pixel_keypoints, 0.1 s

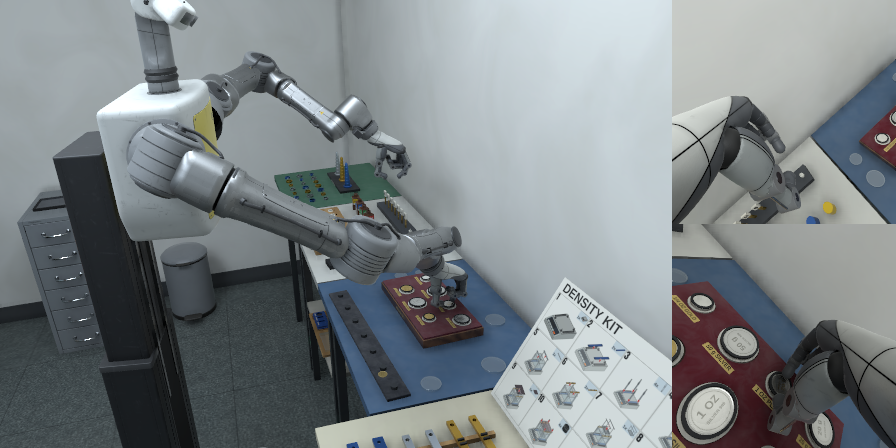R 296 209 1486, 7 91 40, 86 -26 44, 12, tips 16 31 123, 18 71 124, 7 47 80, -11 43 71. L 169 -140 1677, 7 91 40, -100 8 -2, 14, tips 16 -29 123, 18 -72 124, 7 -47 80, -11 -44 71. Base. Camera 851, -6 -91 -40

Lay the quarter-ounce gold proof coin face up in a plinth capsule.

R610552499604616498615609500t500500500i500500500m500500500r500500500 L554371500548430500561429500t500499500i500500500m500500500r500500500 B500500500
